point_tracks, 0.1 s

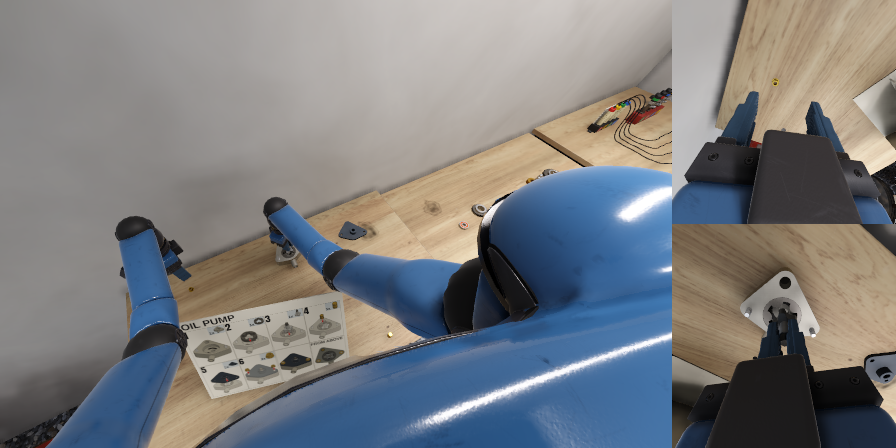R -184 82 959, 0 57 82, 39 -75 52, 12. L -503 145 817, 0 57 82, 70 59 -41, 62. Base. Head -28 55. Camera 910, 0 -57 -82
0: (281.1, 226.9, 0.860)
1: (284.4, 248.0, 0.951)
2: (288.6, 241.2, 0.968)
10: (158.1, 249.8, 0.719)
11: (185.1, 276.4, 0.800)
12: (173.6, 259.7, 0.834)
base: (0.000, 0.000, 0.000)
head: (-0.488, 0.959)

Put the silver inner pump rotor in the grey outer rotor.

0: (280.8, 227.1, 0.862)
1: (284.8, 246.8, 0.956)
2: (287.8, 242.7, 0.966)
10: (158.1, 249.8, 0.718)
11: (185.2, 276.4, 0.800)
12: (173.6, 259.6, 0.834)
base: (0.000, 0.000, 0.001)
head: (-0.486, 0.959)
